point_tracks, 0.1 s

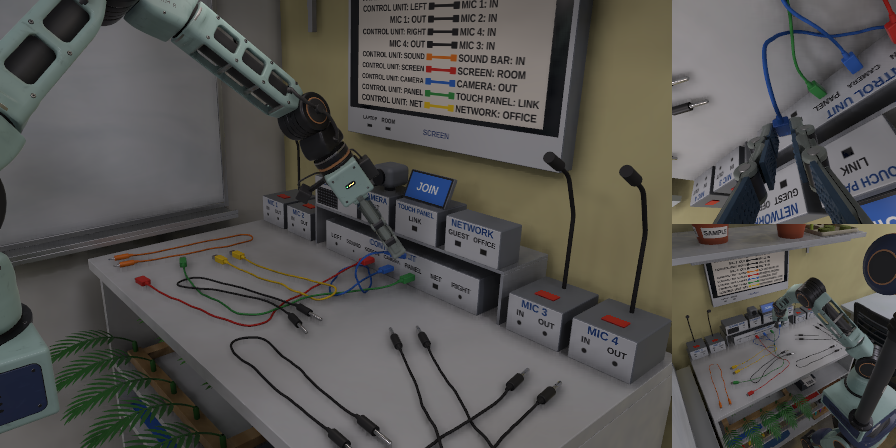R 102 36 1065, 55 76 33, -12 -32 94, 16. Base. Camera 1309, 0 -95 -32
0: (355.6, 191.3, 1.025)
1: (393.8, 246.6, 1.048)
2: (389.6, 239.6, 1.082)
base: (0.000, 0.000, 0.000)

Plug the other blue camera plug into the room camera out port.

0: (335.3, 184.1, 1.041)
1: (372.7, 233.4, 1.085)
2: (368.8, 229.8, 1.103)
